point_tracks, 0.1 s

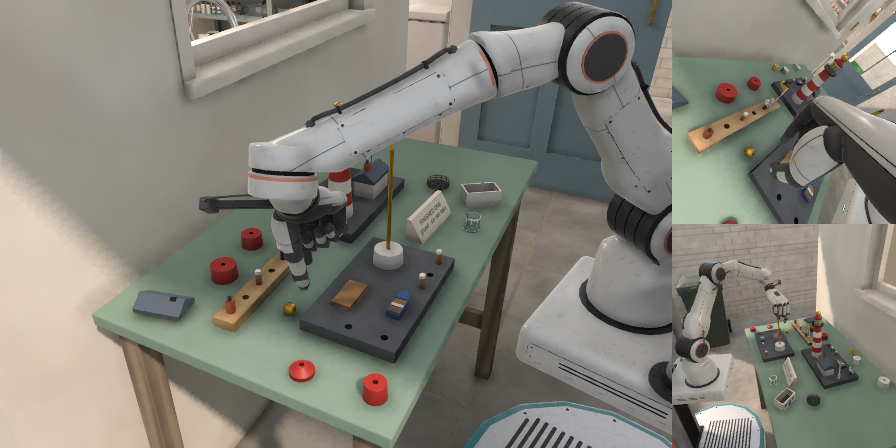R -53 72 956, 10 83 55, 6 -56 83, 23, tips 22 35 177, 22 98 178, 9 61 106, -14 57 93, -30 56 85. Base. Camera 666, -2 -86 -51
0: (294.0, 205.7, 0.890)
1: (302.3, 273.6, 0.938)
2: (305.1, 257.7, 0.974)
3: (0.022, 0.035, 0.177)
4: (0.022, 0.098, 0.178)
5: (0.009, 0.061, 0.106)
6: (-0.014, 0.057, 0.093)
7: (-0.030, 0.056, 0.085)
base: (0.000, 0.000, 0.000)

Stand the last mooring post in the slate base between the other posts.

0: (272.1, 197.4, 0.915)
1: (277.7, 264.2, 0.963)
2: (281.8, 249.2, 0.999)
3: (0.021, 0.035, 0.177)
4: (0.021, 0.098, 0.178)
7: (-0.030, 0.056, 0.084)
